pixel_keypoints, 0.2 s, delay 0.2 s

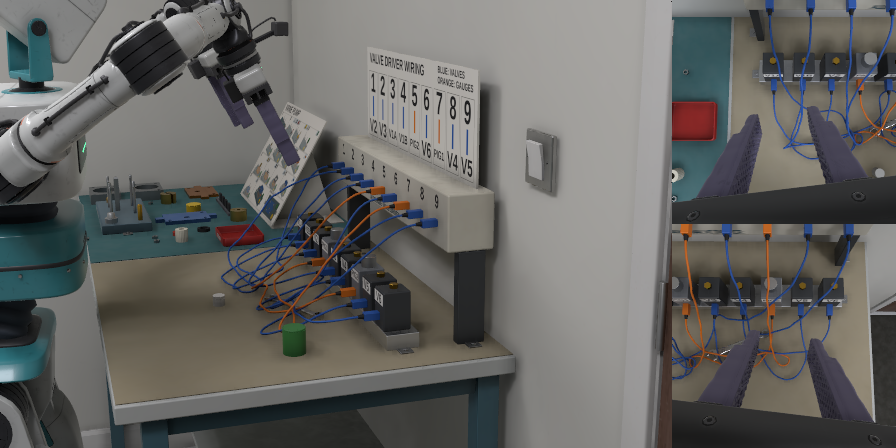R -81 -123 1731, 43 84 34, 15 30 -94, 52. L -200 -220 2127, 43 84 34, 40 16 -90, 50. Base. Camera 626, -2 -97 -24

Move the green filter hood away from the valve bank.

done
